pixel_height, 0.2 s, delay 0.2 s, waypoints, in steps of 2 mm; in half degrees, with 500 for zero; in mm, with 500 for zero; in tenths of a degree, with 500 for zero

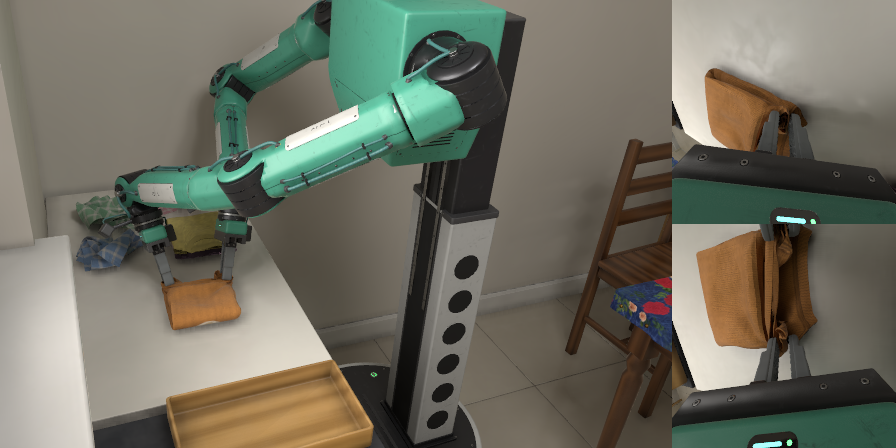R -194 820 1214, -6 88 -46, -36 42 84, 14. L -316 821 1182, 33 88 -33, -34 44 83, 14. Base. Camera 1633, 3 49 87, 100 -7 0

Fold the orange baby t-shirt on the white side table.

R224271406500500499500 L166276406500499499500 B500501500
